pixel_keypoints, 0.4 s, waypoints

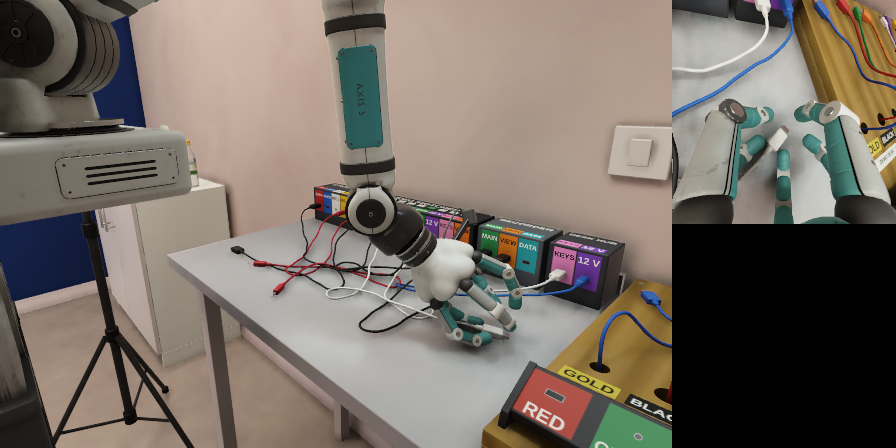R 237 138 608, 75 65 14, -27 50 -82, 51, tips 0 -33 146, 32 -10 147, 19 27 147, -21 27 146, -32 -10 146. Base. Camera 350, -3 -96 -29

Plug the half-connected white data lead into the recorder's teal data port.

R599552497656605499658655493t500500500i500500500m500500499r498502502l499500501 B500500500
